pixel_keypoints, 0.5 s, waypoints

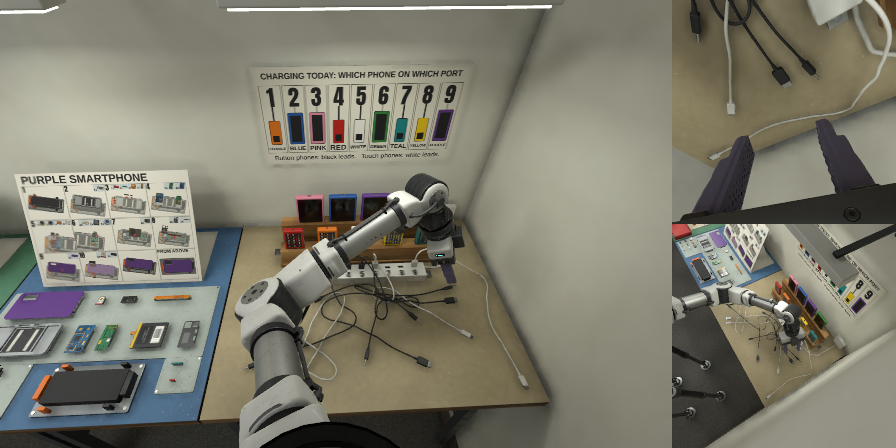R 266 101 743, 41 72 56, 23 -68 70, 53. Base. Head -3 44. Camera 724, 0 -72 -69

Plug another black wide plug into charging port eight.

R587570575618614572608581562 B500500500
